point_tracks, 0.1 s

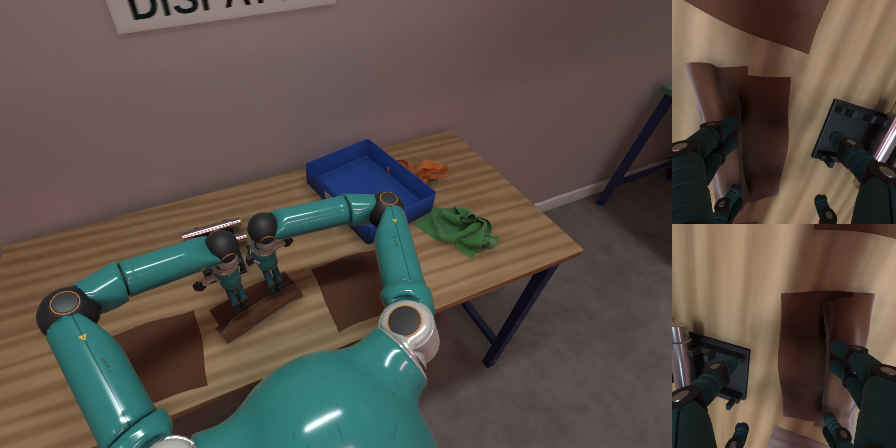R -200 135 1130, -15 54 83, 59 73 -36, 100, tips 0 -59 145, 12 58 146, -12 58 147. L -282 175 1086, -15 54 83, -59 -72 36, 100, tips 0 59 145, 12 -58 146, -12 -58 146. Base. Camera 977, 1 -69 -72
0: (262.2, 251.2, 1.030)
1: (250.9, 255.6, 1.152)
2: (273.7, 289.3, 1.108)
3: (0.000, -0.059, 0.145)
4: (0.012, 0.058, 0.146)
5: (-0.012, 0.058, 0.147)
10: (224.9, 269.1, 0.986)
11: (217.2, 271.9, 1.107)
12: (239.6, 307.4, 1.064)
13: (0.000, 0.059, 0.145)
14: (0.012, -0.058, 0.146)
15: (-0.012, -0.058, 0.146)
base: (0.000, 0.000, 0.000)

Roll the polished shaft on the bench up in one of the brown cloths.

0: (264.7, 253.8, 1.019)
1: (251.1, 254.1, 1.139)
2: (274.0, 289.6, 1.105)
4: (0.012, 0.058, 0.147)
5: (-0.012, 0.057, 0.146)
10: (226.7, 271.7, 0.975)
11: (216.8, 270.4, 1.096)
12: (239.5, 307.5, 1.061)
13: (0.000, 0.059, 0.146)
14: (0.012, -0.058, 0.147)
15: (-0.012, -0.058, 0.147)
